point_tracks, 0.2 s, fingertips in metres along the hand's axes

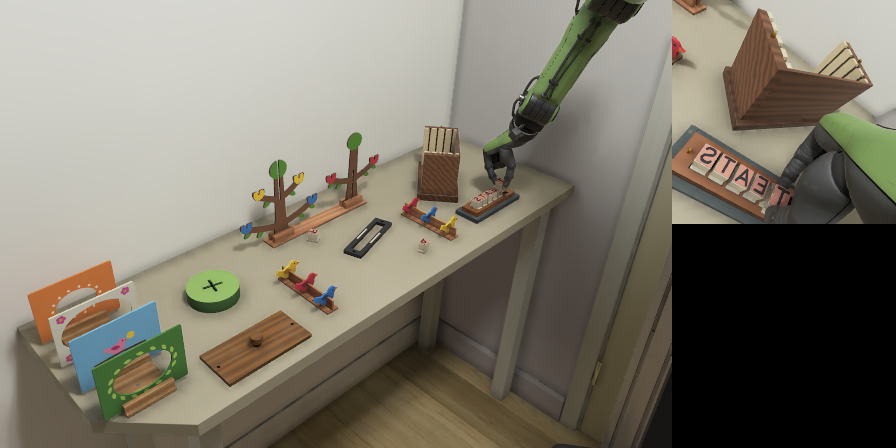R 395 -104 1575, 16 88 44, -61 -26 75, 8, tips 16 30 124, 16 61 126, 6 45 62, -10 43 56. Base. Camera 818, 2 -84 -54
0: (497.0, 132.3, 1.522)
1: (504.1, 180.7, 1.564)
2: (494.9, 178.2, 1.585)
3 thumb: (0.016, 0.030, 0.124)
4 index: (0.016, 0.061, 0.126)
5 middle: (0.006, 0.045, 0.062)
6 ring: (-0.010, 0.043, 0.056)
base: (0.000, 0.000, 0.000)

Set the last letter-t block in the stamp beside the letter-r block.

0: (498.9, 124.9, 1.542)
1: (503.6, 174.5, 1.575)
2: (496.7, 173.3, 1.590)
3 thumb: (0.017, 0.043, 0.120)
4 index: (0.018, 0.046, 0.121)
6 ring: (-0.010, 0.043, 0.055)
